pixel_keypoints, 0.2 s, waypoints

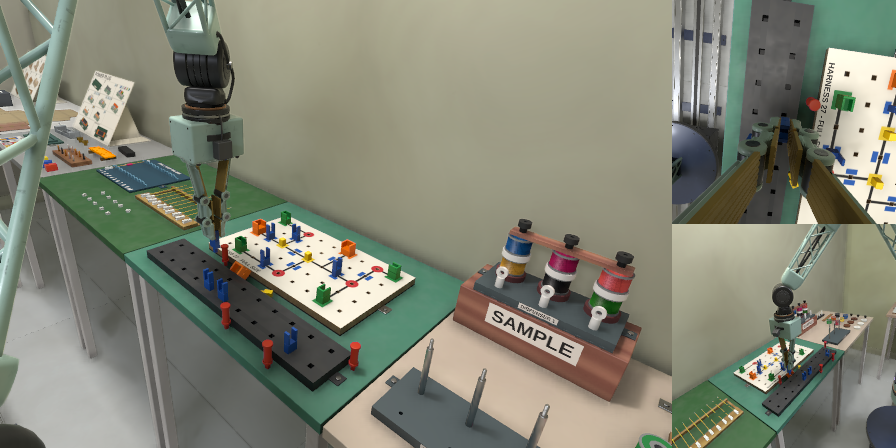R -269 6 917, -7 90 44, 67 -28 68, 11. Base. Camera 530, 7 -90 -43

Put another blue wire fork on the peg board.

R374420497373499500382496492 B500500500
